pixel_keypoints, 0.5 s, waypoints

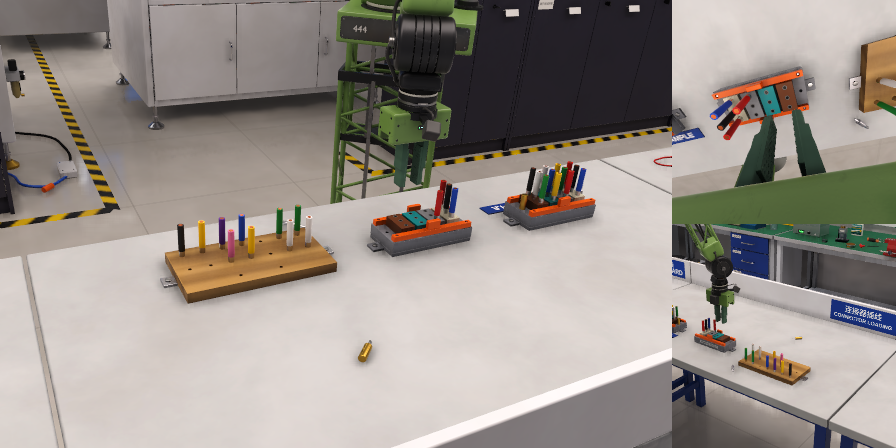R 123 -67 1164, -6 89 46, -89 16 -43, 22. Base. Camera 583, 6 -89 -46

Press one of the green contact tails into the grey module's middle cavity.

R478349483487446484464451484 B500500500
